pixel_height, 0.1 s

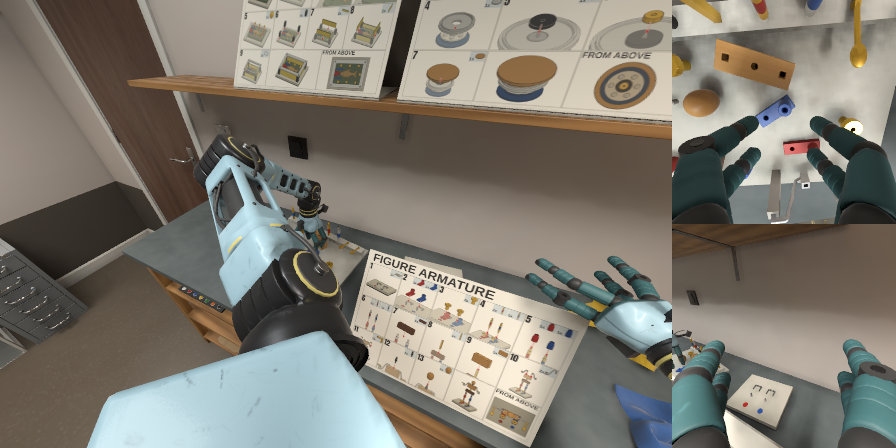R 429 317 262, -4 8 100, 100 0 4, 112, tips 19 -66 131, 19 66 131, -19 66 131, -19 -66 131. L -91 569 604, -1 100 -1, 77 0 -64, 49, tips 19 33 131, 19 -33 131, -19 -33 131, -19 33 131. Base. Head 72 38. Camera 654, 0 62 78, 100 0 0

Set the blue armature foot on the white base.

R574271337t500500500i500500500m500500500r500500500 L311247061501501500502t500500500i500500500m500500500r500500500 B500500500
